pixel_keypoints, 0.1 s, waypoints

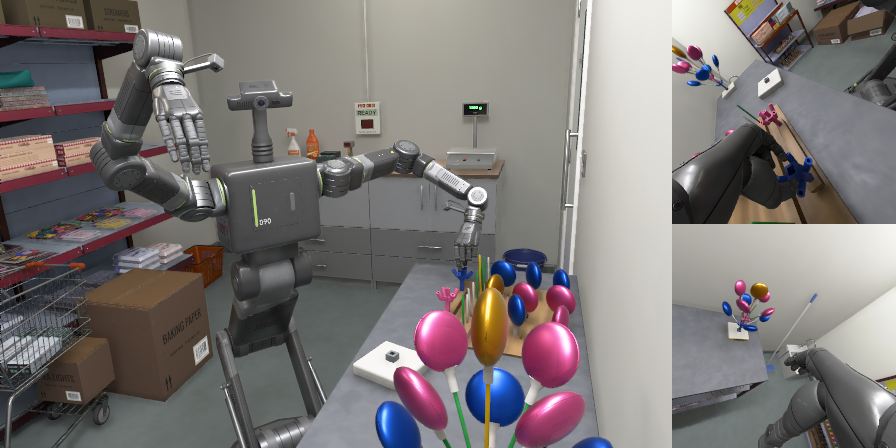R -255 -113 943, 6 96 28, 47 22 -85, 96, tips 15 -12 123, 21 106 124, 4 106 125, -13 107 122, -28 104 102. L 415 132 1721, 6 96 27, 53 -26 81, 16, tips 15 -25 124, 15 -68 125, 6 -43 74, -10 -40 66, -21 -39 59. Base. Camera 1547, -6 -96 -28

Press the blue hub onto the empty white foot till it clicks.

R349303500351400499366411499 L625511501625561499623565504t500497500i501504499m500500500r500500500l500500499 B500500500
